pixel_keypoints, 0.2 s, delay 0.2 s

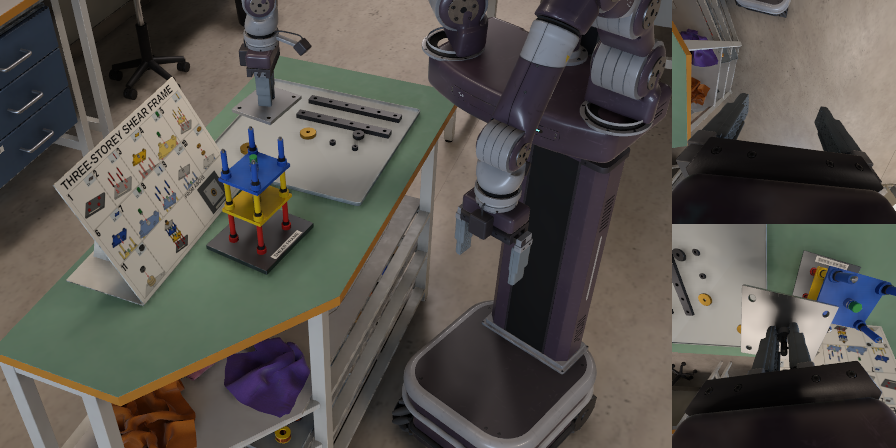R -145 -265 1808, 2 76 65, -15 65 -75, 17. L 247 57 1402, 2 76 65, 71 44 -55, 94. Base. Camera 2031, -2 -76 -65

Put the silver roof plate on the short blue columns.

R417253468423327466420335473 L658466500680577500623528500 B500500500
